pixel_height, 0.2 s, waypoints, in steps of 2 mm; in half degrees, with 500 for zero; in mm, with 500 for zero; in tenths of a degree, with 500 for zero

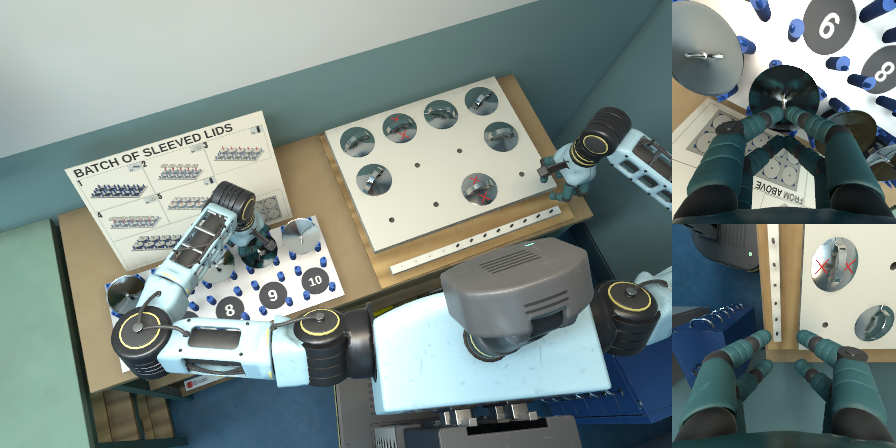R 483 1050 494, 0 100 0, -35 0 94, 25, tips 19 -21 131, 19 21 131, -19 20 131, -19 -21 131. L -196 1153 400, 0 100 0, -64 0 -77, 0, tips 19 8 130, 19 -8 131, -19 -5 130, -19 5 130. Base. Camera 2057, 0 93 36, 100 0 0

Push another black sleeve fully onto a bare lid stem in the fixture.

R556183504500500500501i500500500m500500500r500500501 L250240450500500500500t500489495i500519490m500517491r500483491 B500500500
